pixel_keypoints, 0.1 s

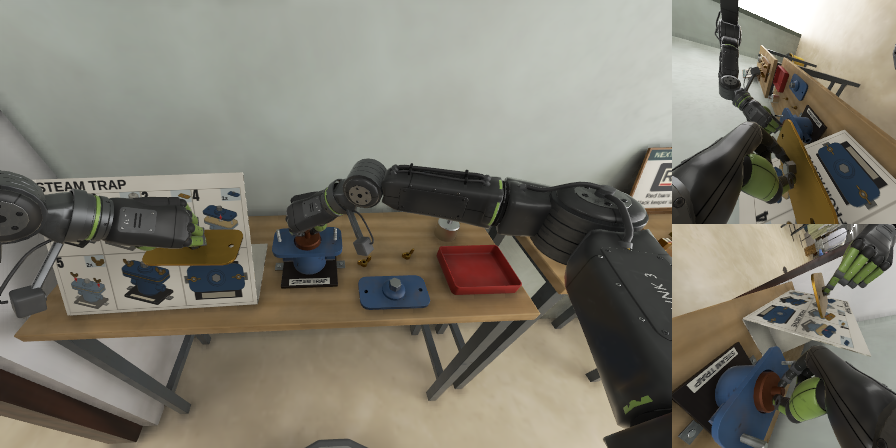R -68 19 608, -9 31 95, -98 13 -14, 2, tips 15 34 124, 16 58 125, 7 44 66, -10 41 58, -21 40 53. L -258 32 472, -3 20 98, -100 3 -3, 6, tips 14 -31 124, 16 -59 125, 7 -45 63, -10 -43 56, -22 -41 51. Base. Head -2 43. Camera 559, 0 -73 -69

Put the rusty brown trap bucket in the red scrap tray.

R467463451472495459465495461t501513496i502488496m500500498r500500499l500501499 L311506496350524497362524497t501474490i505525488m500500500r500500500l500500500 B500500500 E500500
